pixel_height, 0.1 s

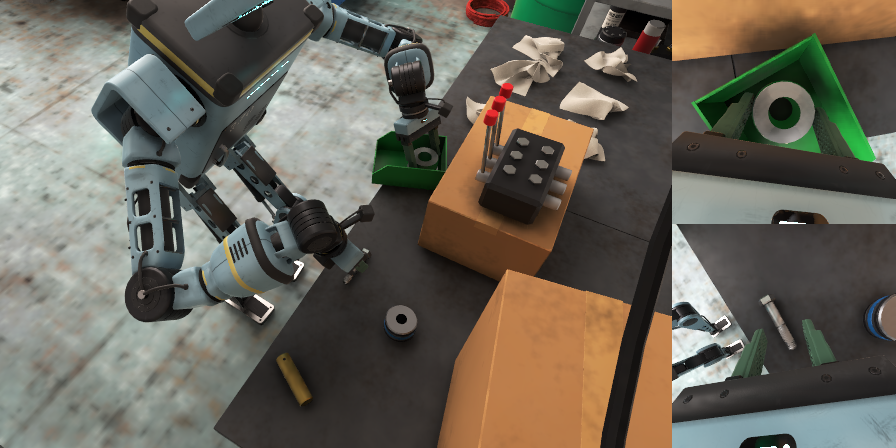R 36 798 518, 37 89 27, 64 -3 -76, 45. L 226 820 837, 28 90 -33, -77 0 -64, 73. Camera 870, 0 80 61, 100 0 0

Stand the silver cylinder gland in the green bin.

R349263073500518500510 L423157049500500500490
